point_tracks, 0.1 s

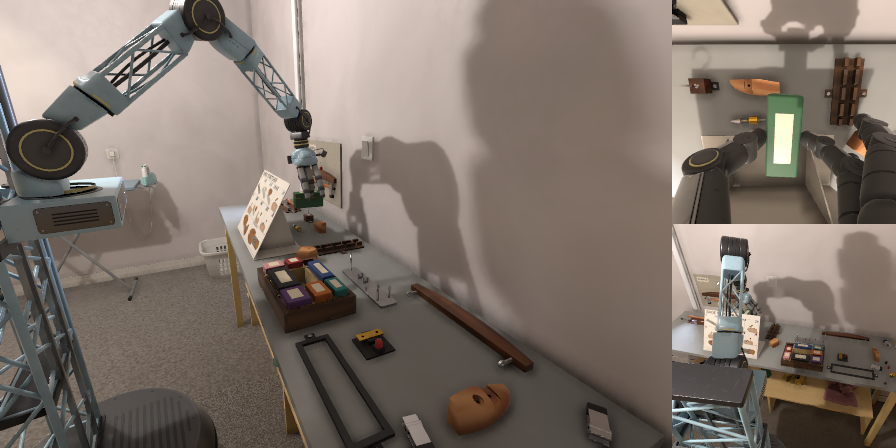R -116 -140 1327, 11 94 33, 36 27 -89, 43, tips 0 -35 176, 30 98 175, 0 31 178, -30 98 175. Camera 463, -2 -95 -30
0: (302.9, 160.4, 1.288)
1: (305.0, 188.1, 1.356)
2: (309.2, 190.8, 1.299)
3: (0.000, -0.035, 0.176)
4: (0.030, 0.098, 0.175)
5: (0.000, 0.031, 0.178)
6: (-0.030, 0.098, 0.175)

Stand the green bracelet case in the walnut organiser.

0: (308.6, 163.8, 1.233)
1: (311.9, 192.9, 1.293)
2: (313.3, 195.3, 1.248)
3: (0.000, -0.031, 0.175)
5: (0.000, 0.023, 0.176)
